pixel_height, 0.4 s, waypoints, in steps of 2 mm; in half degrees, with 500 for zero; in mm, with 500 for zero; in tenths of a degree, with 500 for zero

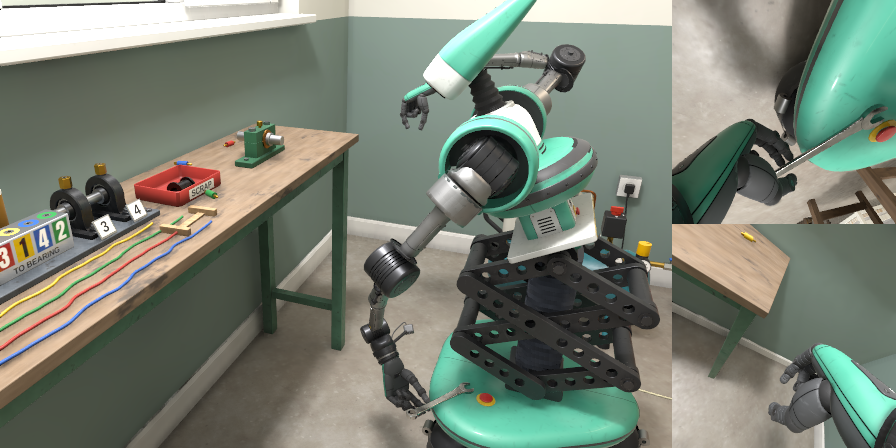R 247 395 1676, 4 100 -2, -85 5 52, 17, tips 15 24 125, 15 69 125, 6 44 75, -10 40 67, -21 39 60. L 232 961 1072, 58 8 -81, 5 -100 -6, 16, tips 15 -31 124, 23 -62 125, 6 -62 125, -10 -40 66, -21 -39 59. Base. Camera 1227, 0 40 92, 100 -1 0

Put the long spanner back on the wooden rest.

R413124416500500500499t500500499i500500500m500500500r500500500l500500500 L424404133500502500501t500500500i499500500m500500500r500500500l500500500 B500500500
